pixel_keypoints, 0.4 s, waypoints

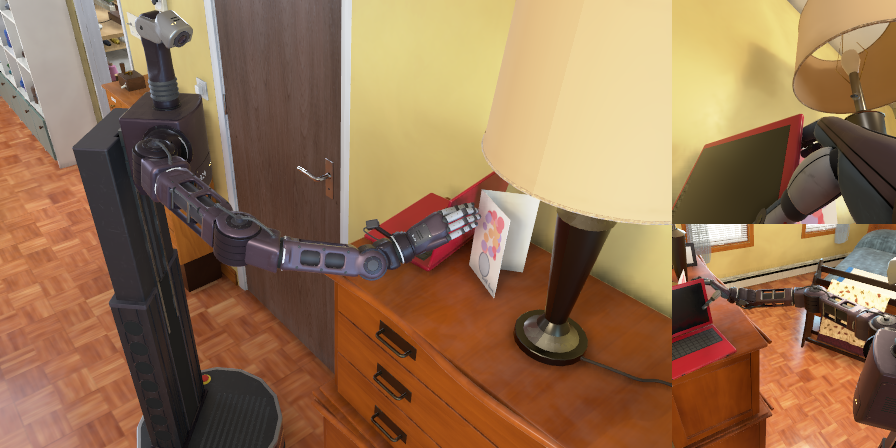R 245 -7 1160, 78 -12 62, 48 -52 -71, 81, tips 13 -11 103, 17 89 104, 3 90 105, -11 90 102, -24 88 86. Camera 1998, 0 -83 -56

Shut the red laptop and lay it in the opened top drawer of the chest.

R567499514600514505619459517t499500500i501500500r500500500
